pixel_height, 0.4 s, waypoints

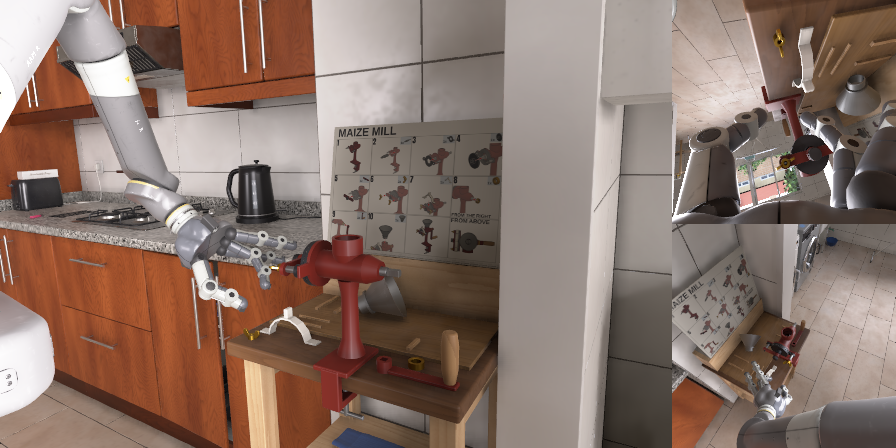R -175 276 866, 68 71 -20, 54 -30 78, 45, tips 0 -35 176, 30 124 157, 0 33 178, -30 125 157. Base. Camera 389, -1 18 98, 100 4 0

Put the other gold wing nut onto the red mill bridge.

R248294101483460524501t500500500i500500500m500501500r500501500 B500500500
